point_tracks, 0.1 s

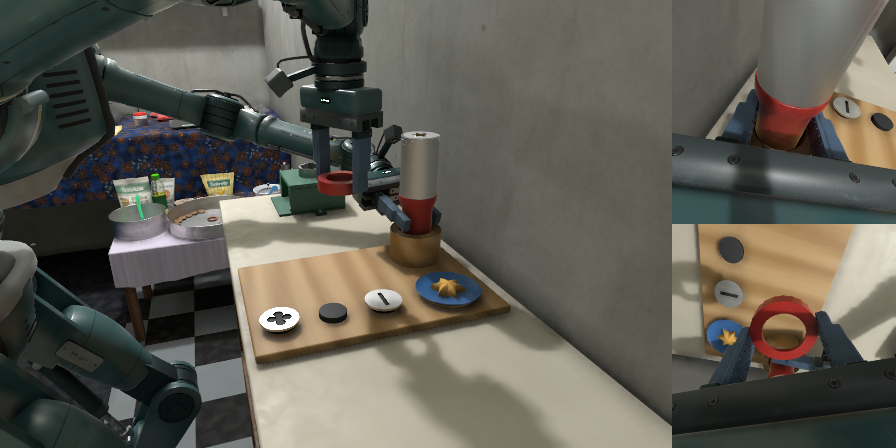R 7 -64 632, 2 92 39, -67 -27 69, 64. L 129 -9 716, 43 56 -71, -90 19 -39, 47. Base. Camera 352, -3 -92 -39
0: (338.4, 86.5, 0.586)
1: (361.7, 183.1, 0.604)
2: (320.3, 170.8, 0.661)
10: (379.6, 179.7, 0.801)
11: (399.8, 221.5, 0.703)
12: (435.3, 213.6, 0.729)
base: (0.000, 0.000, 0.000)

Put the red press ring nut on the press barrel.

0: (357.3, 47.7, 0.581)
1: (378.6, 145.9, 0.601)
2: (338.3, 137.4, 0.654)
10: (379.8, 179.9, 0.801)
11: (402.1, 221.4, 0.705)
12: (433.3, 214.5, 0.728)
